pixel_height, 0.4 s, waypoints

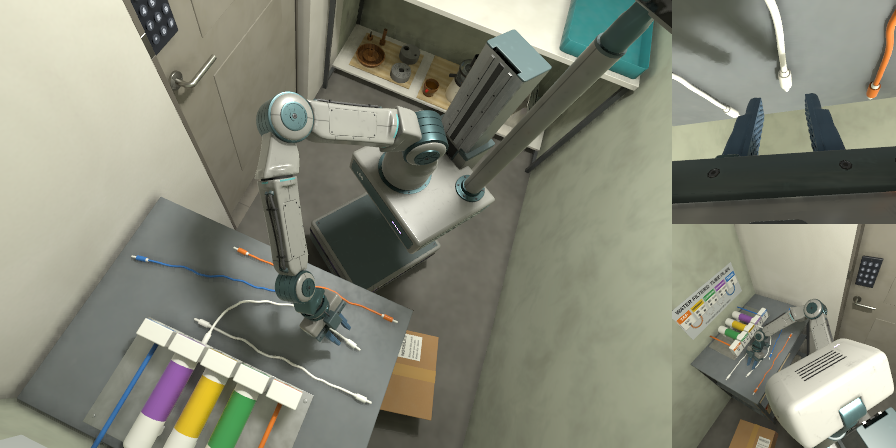R 103 943 69, 53 76 -38, 58 1 82, 36. Base. Camera 1004, 9 93 36, 100 -10 0

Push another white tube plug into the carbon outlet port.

R349341017499499499500 B500500500
